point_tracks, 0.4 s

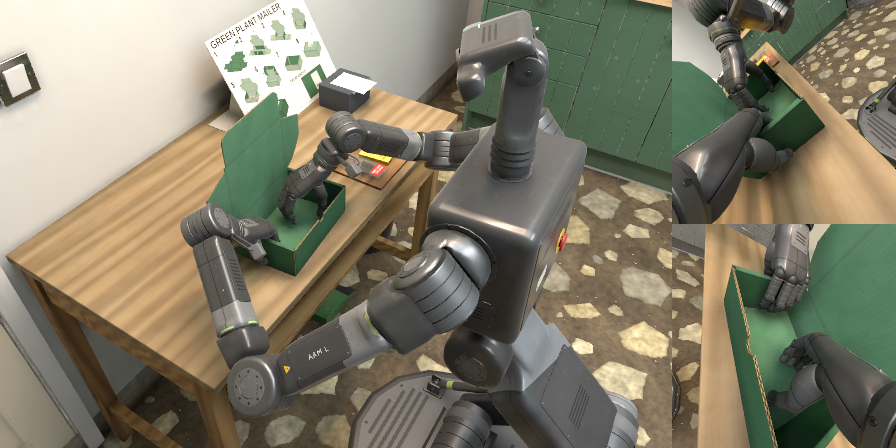R -69 -22 1330, 2 73 69, -94 25 -23, 48, tips 16 15 125, 21 78 126, 4 78 125, -12 78 122, -28 81 109. L -154 76 1233, 5 67 74, -57 63 -53, 4, tips 16 -44 124, 21 -64 125, 4 -62 125, -12 -61 122, -27 -67 109. Base. Camera 1767, 0 -73 -69
0: (302.3, 173.3, 1.247)
1: (319.4, 210.2, 1.338)
2: (291.5, 217.3, 1.322)
3: (0.016, 0.015, 0.125)
4: (0.021, 0.078, 0.126)
5: (0.004, 0.078, 0.125)
6: (-0.012, 0.078, 0.122)
7: (-0.028, 0.081, 0.109)
10: (254.9, 220.6, 1.144)
11: (260.2, 261.8, 1.226)
12: (267.2, 254.4, 1.239)
13: (0.016, -0.044, 0.124)
14: (0.021, -0.064, 0.125)
15: (0.004, -0.062, 0.125)
16: (-0.012, -0.061, 0.122)
17: (-0.027, -0.067, 0.109)
base: (0.000, 0.000, 0.000)

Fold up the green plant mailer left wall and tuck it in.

0: (302.4, 173.3, 1.247)
1: (319.5, 210.2, 1.338)
2: (291.6, 217.3, 1.322)
3: (0.015, 0.015, 0.125)
10: (255.4, 220.5, 1.143)
11: (261.3, 261.2, 1.226)
12: (267.7, 255.3, 1.236)
13: (0.015, -0.062, 0.115)
14: (0.020, -0.052, 0.122)
15: (0.004, -0.058, 0.123)
16: (-0.012, -0.058, 0.121)
17: (-0.027, -0.065, 0.109)
